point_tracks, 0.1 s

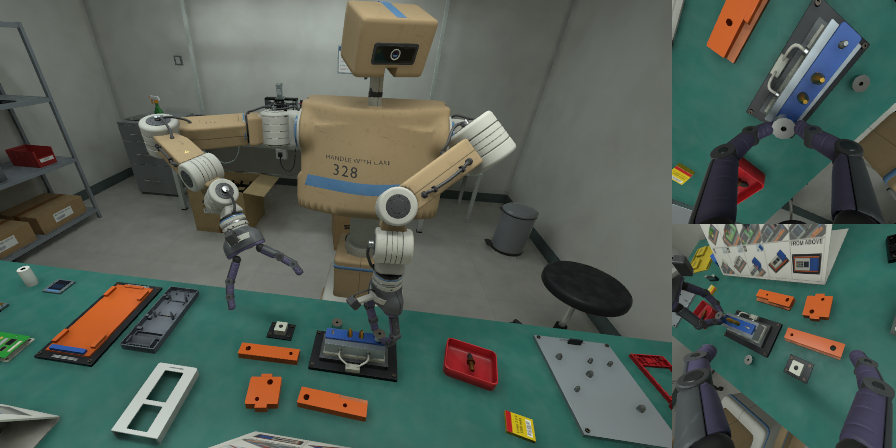R -158 146 687, 45 89 -8, -89 45 -3, 126, tips 0 -84 140, 0 84 141. L 97 241 678, -2 86 51, -48 -46 75, 21, tips 0 19 145, 0 -19 146. Base. Camera 641, 3 -86 -51
0: (241.6, 240.4, 0.697)
1: (293.6, 273.1, 0.689)
2: (235.3, 302.9, 0.685)
3: (0.000, -0.084, 0.140)
4: (0.000, 0.084, 0.141)
10: (384.8, 291.6, 0.617)
11: (373.7, 325.3, 0.693)
12: (384.4, 338.7, 0.663)
13: (0.000, 0.019, 0.145)
14: (0.000, -0.019, 0.146)
base: (0.000, 0.000, 0.000)

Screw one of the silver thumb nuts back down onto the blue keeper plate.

0: (241.7, 240.3, 0.697)
1: (293.7, 273.1, 0.689)
2: (235.4, 302.9, 0.685)
10: (385.3, 290.1, 0.615)
11: (375.4, 326.6, 0.686)
12: (383.0, 335.2, 0.666)
13: (0.000, 0.014, 0.144)
14: (0.000, -0.011, 0.144)
